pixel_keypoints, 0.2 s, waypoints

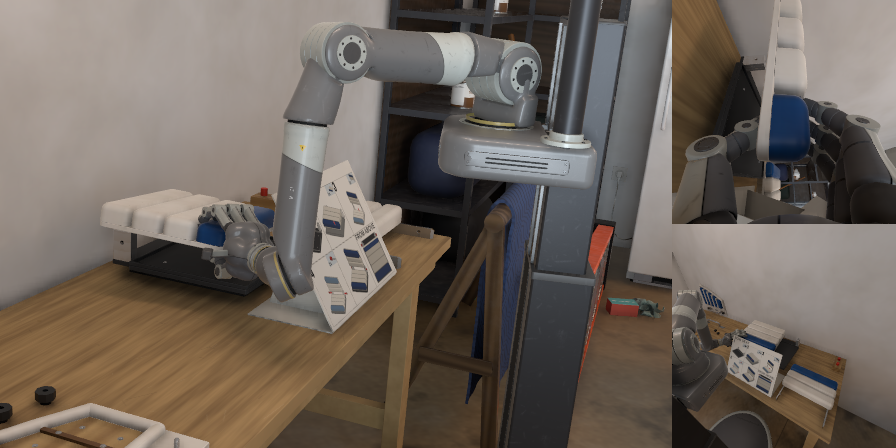R -241 20 1707, -57 -24 79, 17 -97 -18, 43, tips 0 -33 175, 30 27 178, 0 33 177, -30 33 177. Base. Camera 679, 7 -96 -28

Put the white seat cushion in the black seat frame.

R408544517383535520388503521t500531490i500479491m500480494r500480493 B500500500
